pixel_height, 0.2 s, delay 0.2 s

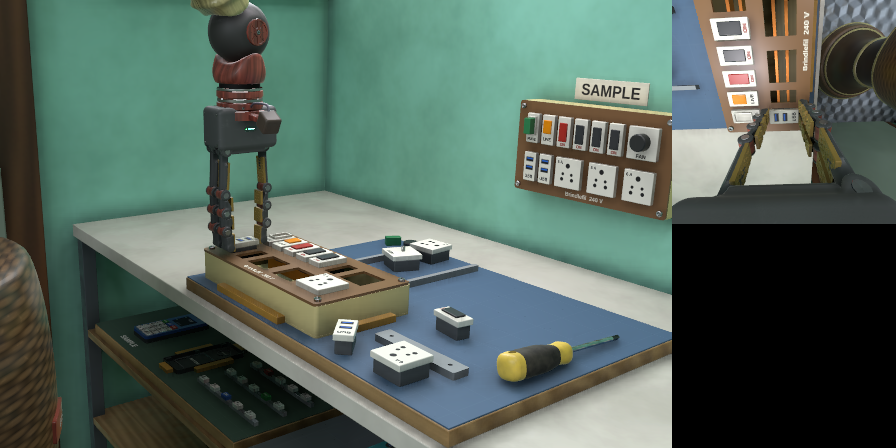R -128 289 1070, 1 100 0, -80 1 -60, 47. Camera 380, 1 25 97, 100 -2 0

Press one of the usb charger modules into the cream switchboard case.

R241241076500500500491
